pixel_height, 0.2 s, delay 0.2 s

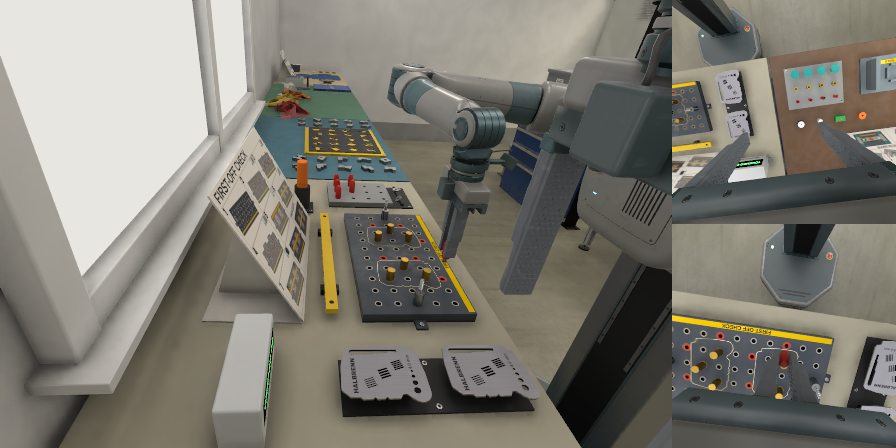R 264 403 637, 0 100 1, 7 1 -100, 17. L 165 172 160, 0 100 0, 7 0 -100, 128. Base. Camera 485, 3 49 87, 100 -6 0

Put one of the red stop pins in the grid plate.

R445263045499500500483 L572344313500500500500 B500500500
